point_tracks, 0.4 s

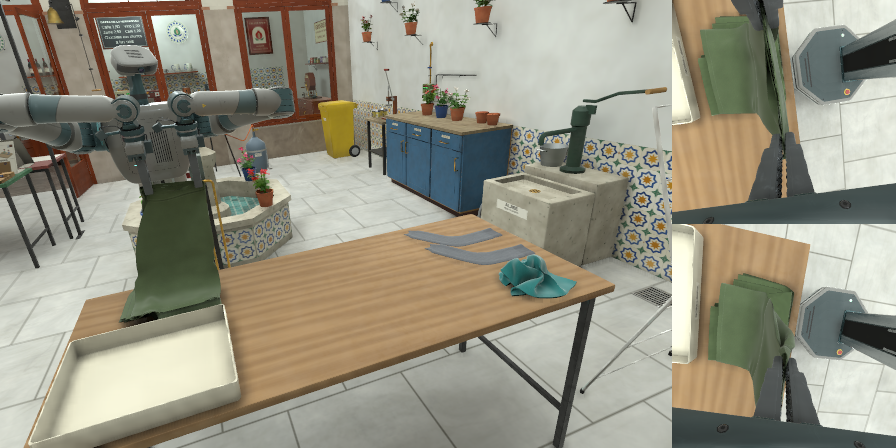R -608 -111 1272, 3 88 48, -36 -43 83, 6. L -465 -139 1319, 3 88 48, -36 -43 82, 6. Base. Camera 728, -7 -92 -39
0: (137.7, 153.3, 1.214)
1: (147.6, 190.4, 1.261)
2: (147.9, 187.5, 1.282)
10: (189.7, 147.3, 1.262)
11: (196.8, 180.5, 1.330)
12: (197.3, 183.2, 1.308)
base: (0.000, 0.000, 0.000)

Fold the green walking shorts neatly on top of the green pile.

0: (132.1, 146.4, 1.181)
1: (142.3, 185.2, 1.222)
2: (142.9, 182.7, 1.244)
10: (186.5, 140.9, 1.230)
11: (194.0, 176.1, 1.292)
12: (194.4, 178.4, 1.270)
